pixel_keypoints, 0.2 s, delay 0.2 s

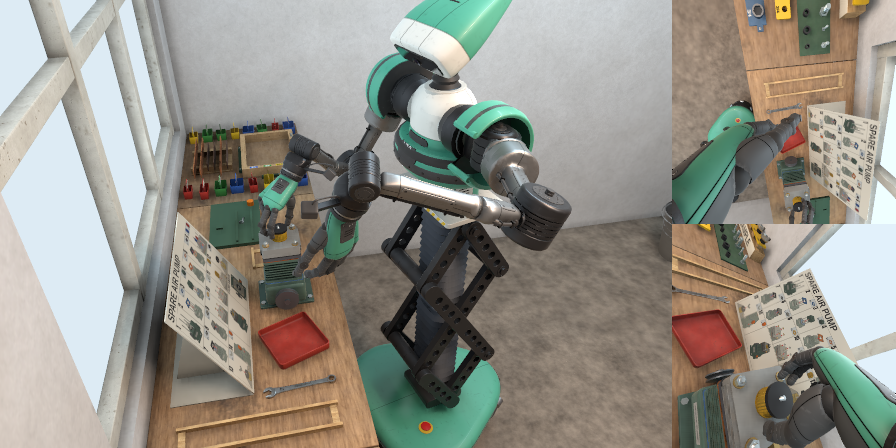R -151 9 1480, -10 78 61, -60 44 -67, 55, tips 15 11 125, 23 81 126, 6 81 126, -10 41 59, -22 40 53. L -59 29 1043, -62 0 78, -27 -94 -22, 10, tips 69 -88 87, 29 -109 120, 5 -116 127, -18 -110 121, -41 -93 104. Base. Camera 1057, -4 -83 -56

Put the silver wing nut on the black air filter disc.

R444445499452491500431512497t500499500i500502500m500503500r500500504l501499503 L508524500465513501470531499t499501500i500500500m500500500r500500500l500500500
